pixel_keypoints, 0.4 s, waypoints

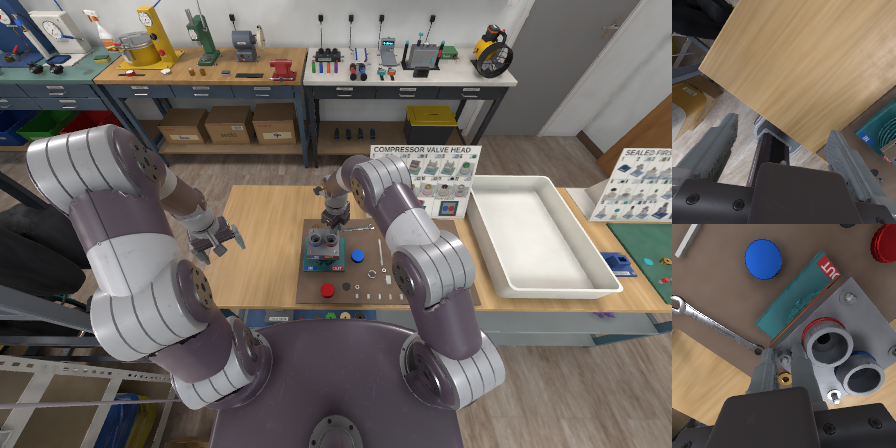R -1 18 874, 0 58 82, -60 65 -46, 18. L -330 81 726, 0 56 83, 87 -40 28, 94. Base. Head 0 55. Camera 858, 0 -57 -82

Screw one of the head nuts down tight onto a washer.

R499475501500500503498514498 L371506500 B500500500 E500500
